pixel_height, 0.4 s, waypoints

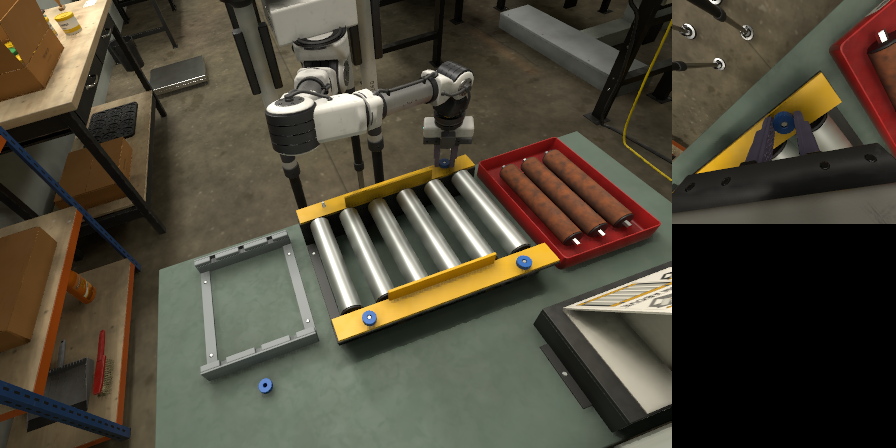R 185 655 728, 0 100 1, 98 0 -18, 27. Base. Camera 768, -11 76 64, 99 15 0

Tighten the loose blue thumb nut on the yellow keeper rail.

R444161113500522501513 B500500500
